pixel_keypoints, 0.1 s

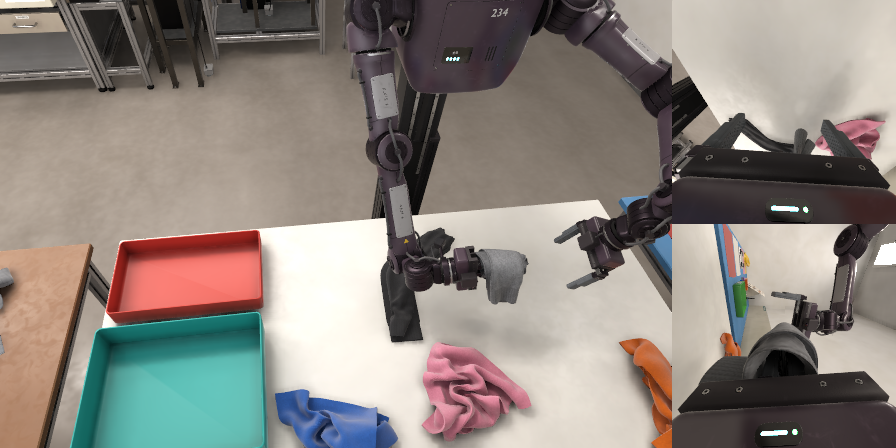R 406 96 1037, 98 -13 -14, -19 -71 -68, 8. L 550 90 1039, -35 48 80, -2 85 -52, 110. Base. Camera 1873, 3 -61 -79

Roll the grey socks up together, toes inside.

R617567500668563498669555502 L768529471730595488720517476 B500500500
